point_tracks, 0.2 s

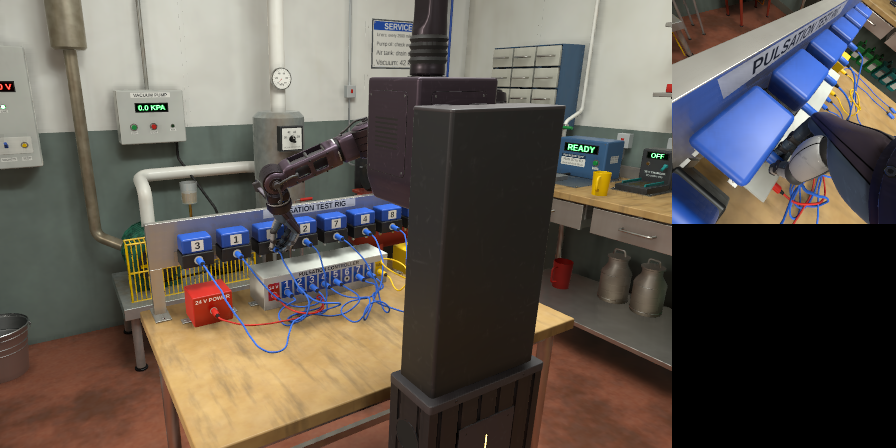R -159 61 1305, -40 89 20, 75 20 63, 7, tips 13 27 105, 18 47 107, 6 47 106, -10 41 102, -23 40 91. Base. Camera 1414, 0 -96 -28
0: (293.2, 205.5, 1.282)
1: (271.7, 244.9, 1.297)
2: (280.1, 246.6, 1.314)
3: (0.013, 0.027, 0.105)
4: (0.018, 0.047, 0.107)
5: (0.006, 0.047, 0.106)
6: (-0.010, 0.041, 0.102)
7: (-0.023, 0.040, 0.091)
base: (0.000, 0.000, 0.000)

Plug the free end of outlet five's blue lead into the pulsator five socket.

0: (293.7, 205.5, 1.281)
1: (273.0, 244.8, 1.300)
2: (279.1, 246.2, 1.312)
3: (0.019, 0.068, 0.081)
4: (0.015, 0.020, 0.093)
5: (0.004, 0.035, 0.100)
6: (-0.009, 0.036, 0.100)
